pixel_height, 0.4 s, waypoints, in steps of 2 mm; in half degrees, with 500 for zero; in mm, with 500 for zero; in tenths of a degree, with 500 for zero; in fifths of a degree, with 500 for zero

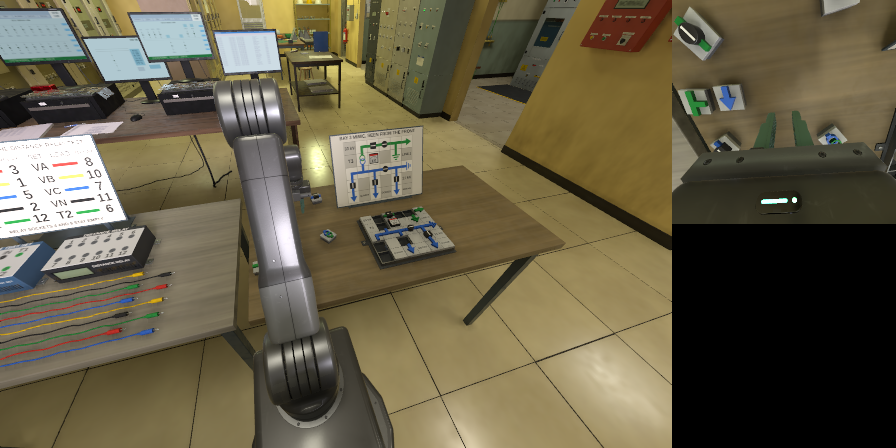R -148 581 692, 1 100 0, 98 -1 20, 23. Base. Head -16 43. Camera 1469, 0 69 73, 100 0 0

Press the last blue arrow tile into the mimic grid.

R273210434501502500500 B500500500
